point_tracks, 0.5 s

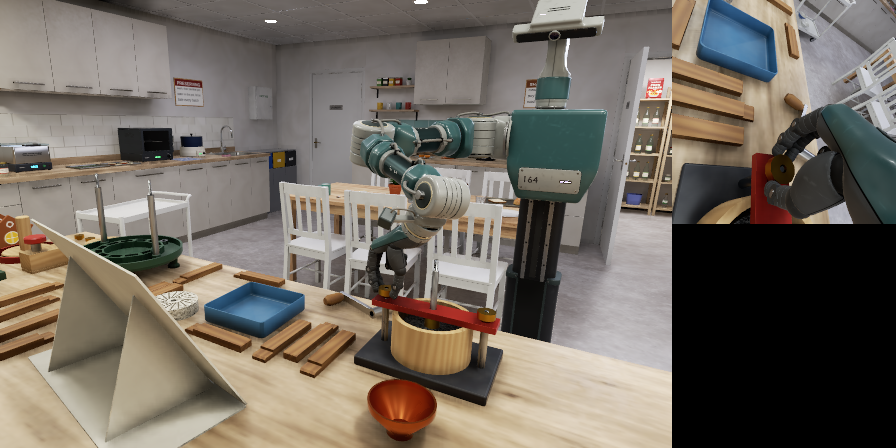R 98 124 816, -1 97 26, -58 -22 79, 26, tips 15 26 124, 24 67 126, 7 68 126, -10 41 66, -22 40 59. Base. Camera 447, 1 -97 -24
0: (388.2, 227.4, 0.786)
1: (393.5, 291.0, 0.798)
2: (377.5, 283.0, 0.834)
3: (0.015, 0.026, 0.124)
4: (0.024, 0.067, 0.126)
5: (0.007, 0.068, 0.126)
6: (-0.010, 0.041, 0.066)
7: (-0.022, 0.040, 0.059)
base: (0.000, 0.000, 0.000)

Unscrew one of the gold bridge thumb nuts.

0: (388.0, 228.1, 0.787)
1: (392.0, 287.3, 0.819)
2: (378.8, 288.1, 0.815)
3: (0.019, 0.063, 0.109)
4: (0.021, 0.049, 0.119)
5: (0.006, 0.051, 0.117)
6: (-0.010, 0.041, 0.061)
7: (-0.021, 0.040, 0.057)
